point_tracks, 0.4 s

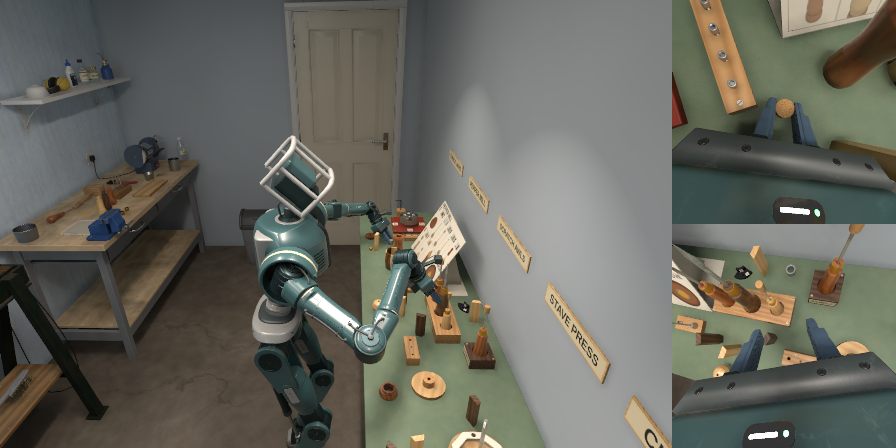R 328 241 1395, 54 63 55, 36 42 -83, 60. L 288 90 2178, 55 83 4, -54 39 -75, 22. Base. Camera 1076, -2 -89 -45
0: (416.4, 274.2, 1.329)
1: (425.3, 287.6, 1.428)
2: (438.5, 300.9, 1.361)
10: (377.0, 221.0, 2.173)
11: (387.7, 241.6, 2.162)
12: (391.2, 238.3, 2.193)
base: (0.000, 0.000, 0.000)

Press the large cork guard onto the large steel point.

0: (416.5, 274.1, 1.329)
1: (425.4, 287.6, 1.428)
2: (438.6, 300.8, 1.362)
10: (377.8, 215.1, 2.154)
11: (389.4, 234.9, 2.151)
12: (391.1, 233.4, 2.166)
